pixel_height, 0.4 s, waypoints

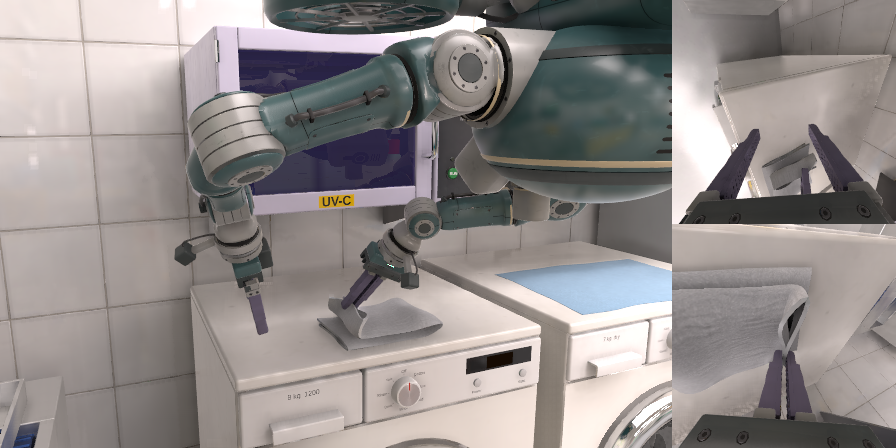R 24 342 1004, -54 78 33, -83 -44 -34, 5. L -136 304 872, 5 86 51, -33 -47 82, 71. Camera 394, 0 18 98, 100 1 0

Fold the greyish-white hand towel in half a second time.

R350304050500500500513 L255308090
